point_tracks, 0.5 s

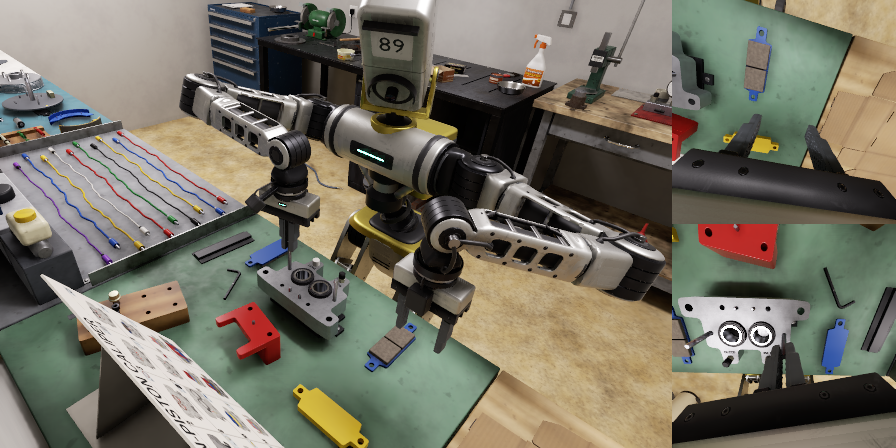R -96 40 878, -6 82 56, -88 -31 36, 6. L 136 173 685, -6 83 56, 74 41 -53, 62. Base. Camera 664, 6 -83 -56
0: (288.5, 192.0, 0.810)
1: (293.9, 244.5, 0.873)
2: (283.1, 240.3, 0.883)
10: (433.7, 273.9, 0.618)
11: (441.9, 345.0, 0.663)
12: (398.8, 317.3, 0.706)
base: (0.000, 0.000, 0.000)

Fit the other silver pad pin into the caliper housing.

0: (288.4, 194.7, 0.814)
1: (292.7, 246.3, 0.878)
2: (284.4, 243.1, 0.885)
